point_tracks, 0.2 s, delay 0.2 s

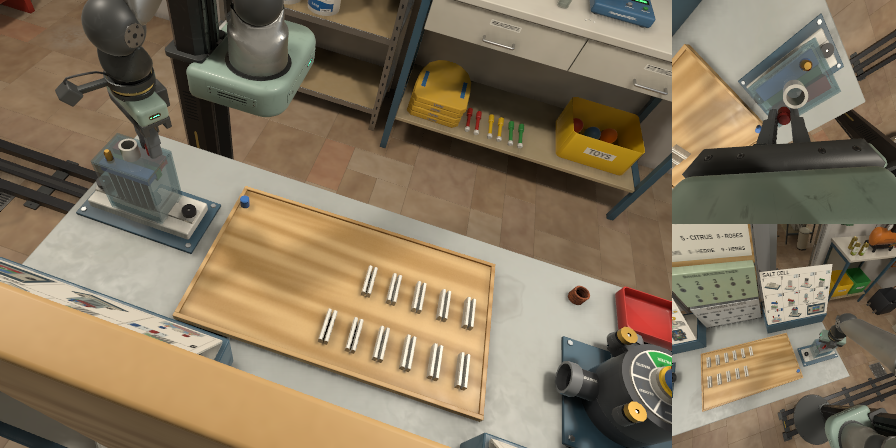R -324 -137 759, -13 58 81, -67 -65 36, 18. Base. Camera 757, 13 -57 -81
0: (132.9, 88.0, 0.662)
1: (155.4, 151.2, 0.752)
2: (144.2, 138.5, 0.766)
base: (0.000, 0.000, 0.000)

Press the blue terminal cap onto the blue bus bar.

0: (132.0, 85.5, 0.659)
1: (157.1, 151.9, 0.746)
2: (141.4, 134.2, 0.765)
